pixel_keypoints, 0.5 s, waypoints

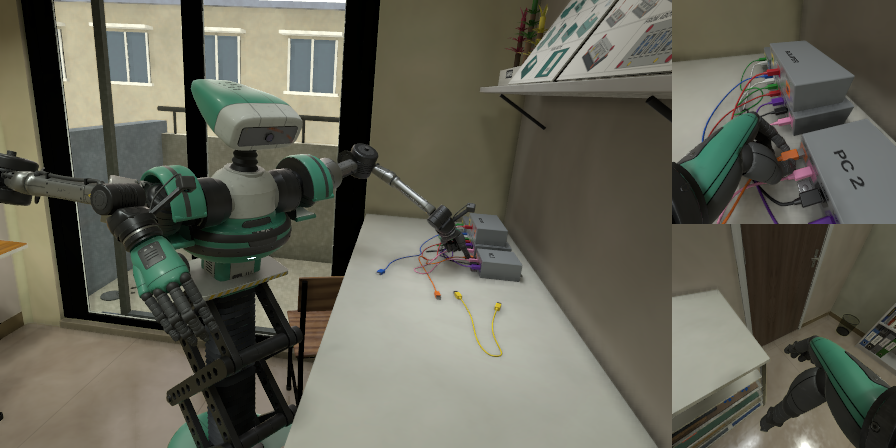R -216 139 720, 37 80 47, 44 29 -85, 96, tips 15 -12 123, 21 106 124, 4 106 125, -13 107 122, -28 104 102. L 457 109 1560, 52 84 15, -12 25 -96, 3, tips 16 -33 124, 16 -59 125, 7 -44 69, -10 -41 61, -22 -40 55. Base. Camera 568, 5 -96 -29

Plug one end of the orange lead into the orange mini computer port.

R325541500 L614502497630546503630544496t503483495i503517494m500500495r500498496l500498497 B500500500
